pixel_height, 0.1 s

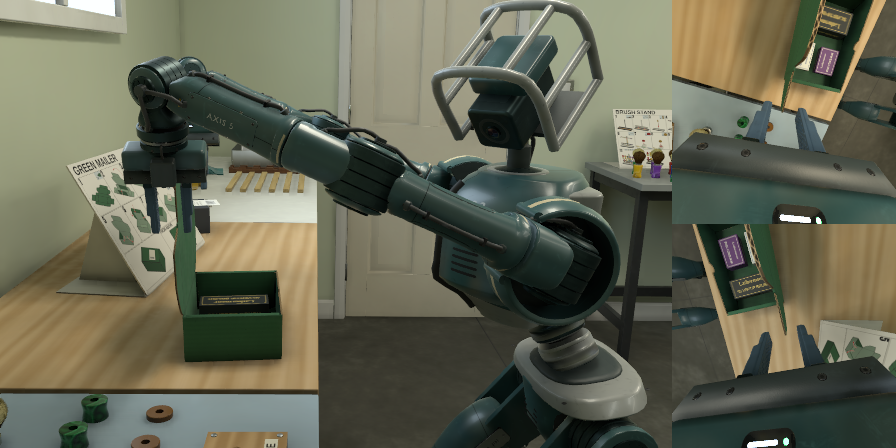R -273 241 1308, 5 97 -24, -99 2 -13, 36. L -235 240 981, -1 97 24, 99 -2 12, 34. Base. Camera 481, 0 23 97, 100 -2 0

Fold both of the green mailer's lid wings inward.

R190199211500500500500 L174240211500500500500 B500500500
